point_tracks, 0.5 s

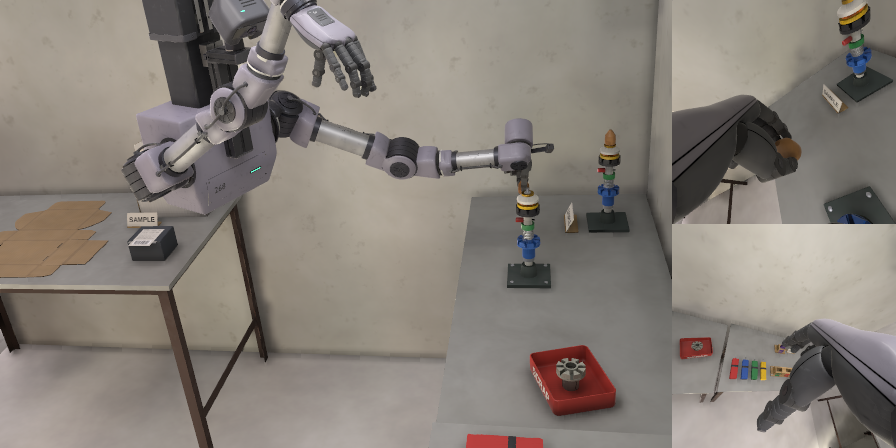R 10 -246 1332, 13 89 44, 76 20 -62, 96, tips 15 -12 123, 26 105 124, 5 106 125, -16 106 122, -40 102 103. L 539 -111 2185, 13 89 44, -16 45 -88, 24, tips 15 -27 124, 22 -67 125, 5 -65 125, -12 -43 56, -28 -39 51. Base. Camera 1912, -13 -89 -44
0: (331.7, 13.4, 1.279)
1: (316.0, 79.8, 1.368)
2: (366.4, 85.5, 1.296)
3: (0.015, -0.012, 0.123)
4: (0.026, 0.105, 0.124)
5: (0.005, 0.106, 0.125)
6: (-0.016, 0.106, 0.122)
7: (-0.040, 0.102, 0.103)
10: (521.7, 145.5, 2.132)
11: (523.0, 187.7, 2.166)
12: (522.0, 181.4, 2.204)
13: (0.015, -0.027, 0.124)
14: (0.022, -0.067, 0.125)
15: (0.005, -0.065, 0.125)
16: (-0.012, -0.043, 0.056)
17: (-0.028, -0.039, 0.051)
base: (0.000, 0.000, 0.000)

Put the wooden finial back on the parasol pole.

0: (331.6, 13.5, 1.279)
1: (315.9, 79.8, 1.368)
2: (366.2, 85.6, 1.296)
10: (528.1, 126.9, 2.019)
11: (528.1, 170.6, 2.060)
12: (529.5, 166.3, 2.085)
13: (0.017, -0.044, 0.119)
14: (0.021, -0.058, 0.123)
15: (0.005, -0.058, 0.123)
17: (-0.027, -0.040, 0.051)
